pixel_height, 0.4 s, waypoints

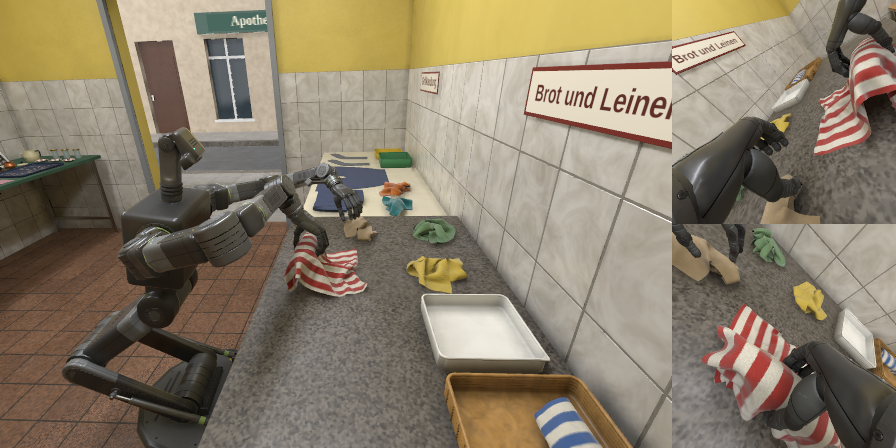R -96 506 938, -14 99 -1, 99 14 3, 56, tips 17 2 124, 21 74 125, 4 72 126, -12 70 122, -28 68 109. L 31 499 1174, 21 91 -35, -48 41 78, 50, tips 15 -14 125, 21 -79 125, 4 -79 125, -13 -80 122, -28 -81 109. Base. Camera 604, -1 41 91, 100 3 0

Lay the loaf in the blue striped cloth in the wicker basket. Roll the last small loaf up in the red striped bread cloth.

R310250090500500501485t499516500i500491498m500493498r500497499l501499500 L347216105500500500501t500500500i500500500m500500500r500500500l500500500 B500500500
